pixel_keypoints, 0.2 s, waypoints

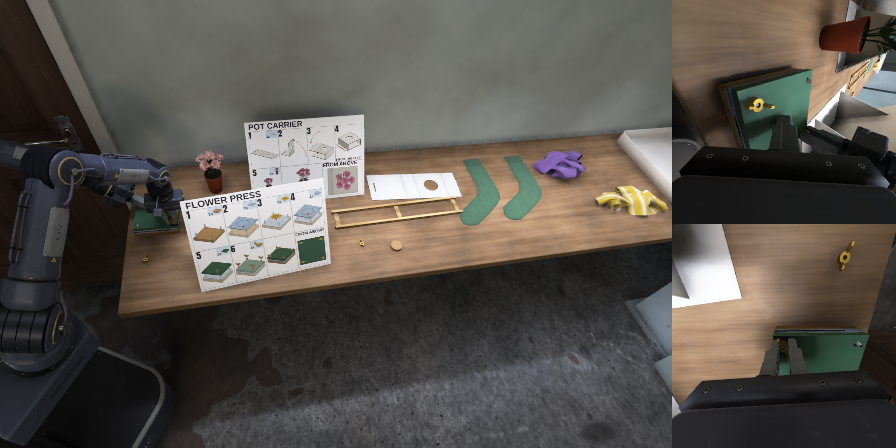R -545 -14 1353, -9 61 79, -96 15 -22, 12. L -633 -61 1380, 70 42 58, 72 -43 -55, 0. Base. Camera 1172, 9 -60 -79

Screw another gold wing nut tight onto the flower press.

R327457501345495497327489504 L278448502316470500312476504 B500500500
